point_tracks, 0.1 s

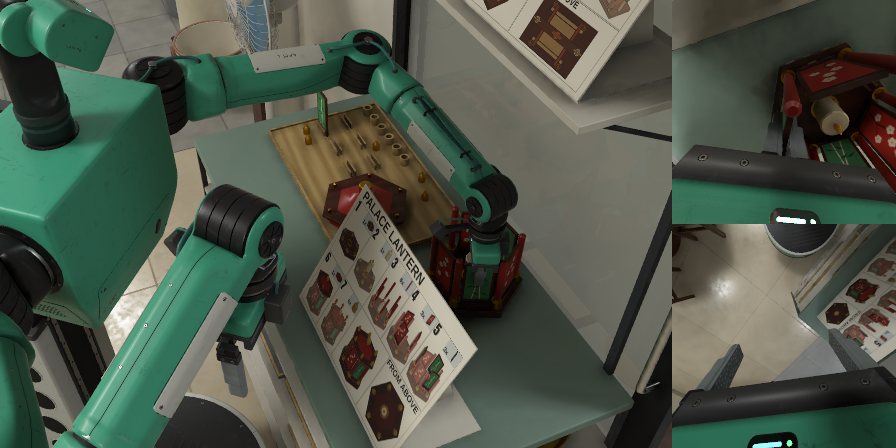R -96 150 931, 2 72 70, 31 -67 68, 110. L 279 103 1488, 3 72 70, 6 -70 71, 5. Base. Camera 2064, -2 -72 -70
0: (246.9, 281.2, 0.847)
1: (235.5, 389.6, 0.887)
2: (275.7, 306.6, 0.975)
10: (484.6, 232.4, 1.405)
11: (477.3, 271.1, 1.497)
12: (478.2, 280.7, 1.479)
base: (0.000, 0.000, 0.000)

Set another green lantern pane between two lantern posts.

0: (246.8, 281.0, 0.847)
1: (235.5, 389.3, 0.887)
2: (275.7, 306.4, 0.975)
10: (483.9, 234.8, 1.409)
11: (476.8, 274.2, 1.500)
12: (477.6, 281.8, 1.485)
